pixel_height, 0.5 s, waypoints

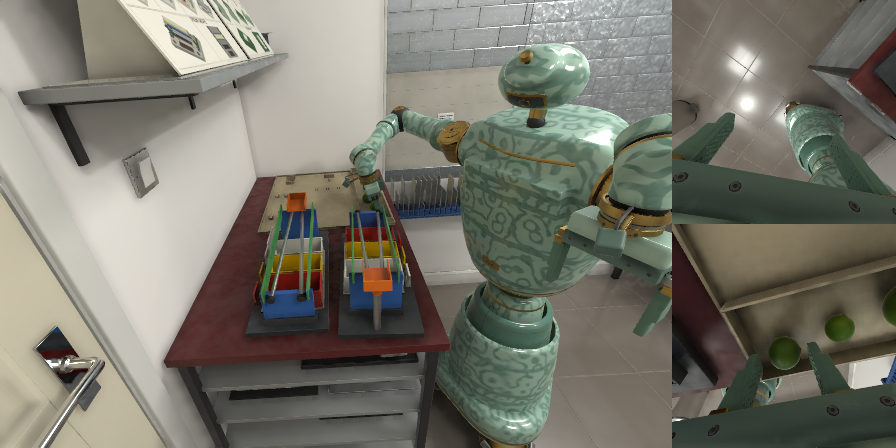R 124 550 1043, 26 97 1, -2 0 100, 54. L 352 342 342, -1 100 0, -43 0 90, 110. Base. Camera 592, -3 50 87, 100 6 0

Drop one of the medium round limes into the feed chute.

R379212025500500500500 L593296249 B500500500
